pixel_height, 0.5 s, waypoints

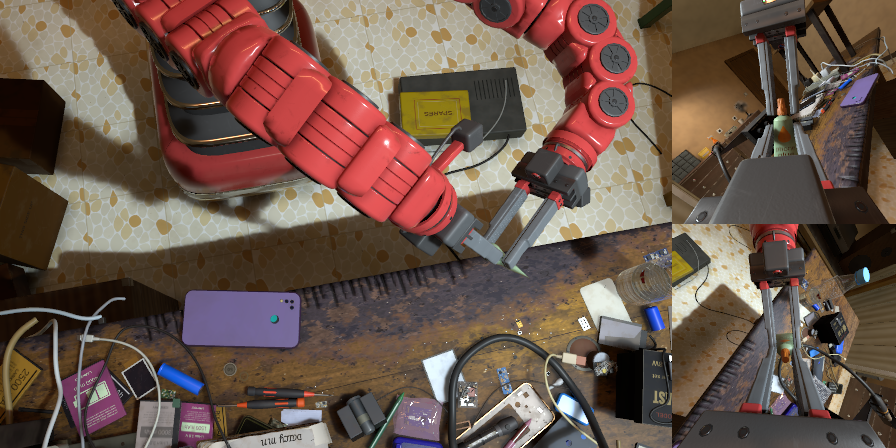R 175 707 148, 58 80 -14, 55 -51 -66, 22. L 200 734 148, -61 0 -79, -66 56 51, 28. Camera 888, 0 97 24, 100 0 0

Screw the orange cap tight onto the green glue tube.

R482246182421390518500 L496251154500500500497
